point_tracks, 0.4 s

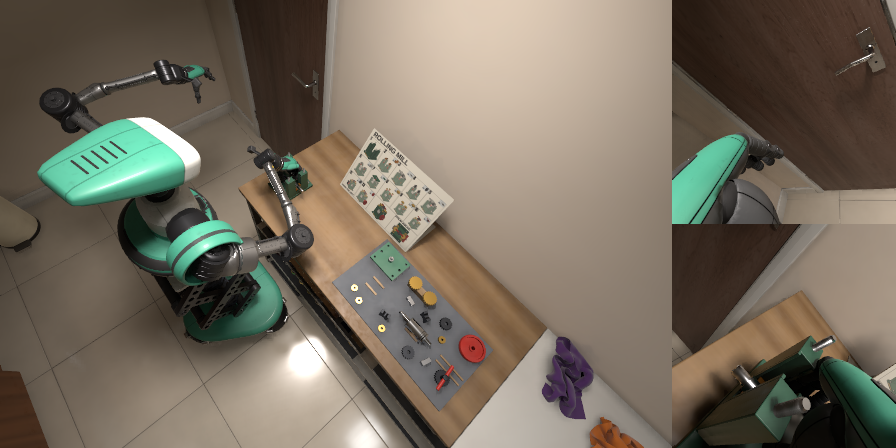R -204 -205 1363, 1 55 83, 63 -65 43, 36, tips 16 21 124, 21 74 125, 4 71 126, -12 69 121, -28 70 109. L -534 -551 1292, -1 28 96, -36 90 -26, 96, tips 15 12 123, 21 -106 124, 4 -106 125, -13 -107 122, -28 -104 102. Base. Camera 1187, 7 -46 -88
0: (283.7, 155.1, 1.263)
1: (283.2, 179.3, 1.351)
2: (292.2, 171.6, 1.375)
3: (0.016, 0.021, 0.124)
4: (0.021, 0.074, 0.125)
5: (0.004, 0.071, 0.126)
6: (-0.012, 0.069, 0.121)
7: (-0.028, 0.070, 0.109)
10: (191.8, 66.0, 1.177)
11: (197.7, 99.4, 1.277)
12: (210.9, 77.1, 1.307)
13: (0.015, 0.012, 0.123)
14: (0.021, -0.106, 0.124)
15: (0.004, -0.106, 0.125)
16: (-0.013, -0.107, 0.122)
17: (-0.028, -0.104, 0.102)
base: (0.000, 0.000, 0.000)

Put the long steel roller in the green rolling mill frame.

0: (282.9, 154.8, 1.267)
1: (282.6, 179.7, 1.352)
2: (292.0, 171.6, 1.378)
3: (0.016, 0.019, 0.124)
4: (0.021, 0.076, 0.125)
5: (0.004, 0.073, 0.126)
6: (-0.012, 0.071, 0.121)
7: (-0.028, 0.072, 0.109)
10: (191.6, 66.0, 1.177)
11: (197.6, 99.4, 1.278)
12: (210.8, 77.1, 1.308)
